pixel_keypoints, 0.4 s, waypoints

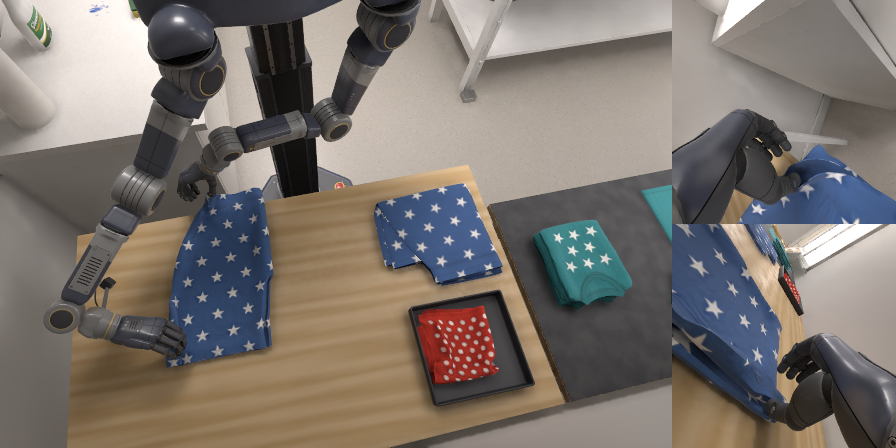R -400 293 960, 32 67 67, 95 -24 -22, 36, tips 16 21 124, 21 72 125, 4 72 125, -13 73 122, -28 74 110. L -378 -85 1121, -5 69 72, 96 24 -17, 30, tips 15 -24 124, 21 -69 125, 4 -69 125, -12 -69 122, -27 -71 109. Base. Camera 1852, 1 -40 -92

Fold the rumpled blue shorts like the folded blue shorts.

R279618417304664425328656422t500499501i500500500m501500500r500500500l500500500 L352362453t500500500i500500500m500500500r500500500l500500500
